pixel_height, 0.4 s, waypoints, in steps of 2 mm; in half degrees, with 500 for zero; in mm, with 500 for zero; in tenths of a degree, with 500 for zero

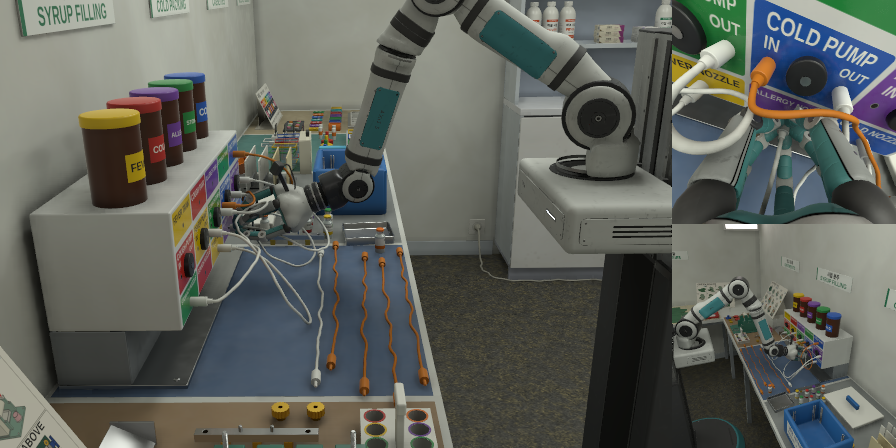R -203 454 1306, -94 34 -8, 13 56 81, 8, tips 0 -12 145, 11 -4 145, 7 10 146, -6 11 146, -11 -4 146. Base. Camera 1375, -1 33 94, 100 2 0

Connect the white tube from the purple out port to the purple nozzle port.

R232225461500500500512t500523483i469510474m481472472r520472472l533512472 B500500500
